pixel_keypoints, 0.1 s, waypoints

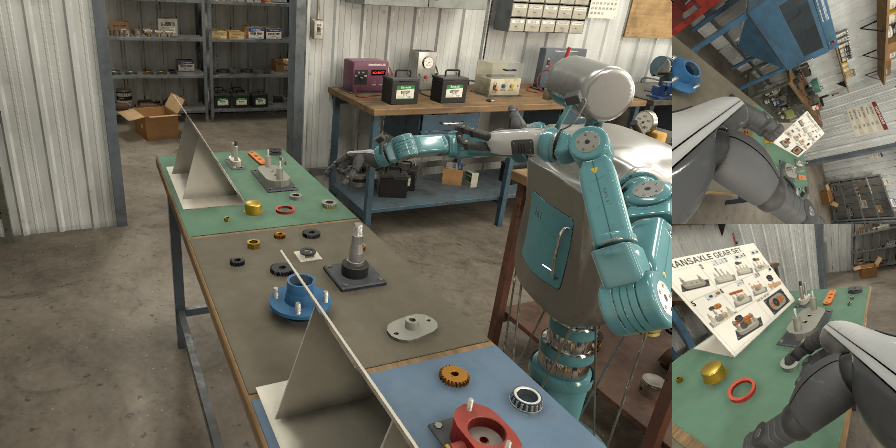R 1 -143 1672, -72 68 -14, -50 -38 78, 61, tips 15 -5 124, 16 98 125, 6 44 75. L 308 -212 1132, -24 -55 80, 92 -38 2, 96, tips 15 12 123, 21 -106 124, 4 -106 125. Base. Camera 657, 6 -91 -40

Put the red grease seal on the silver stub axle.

R525400518499440522490428517t500508500i500494500m500500501 L677383500 B500500500
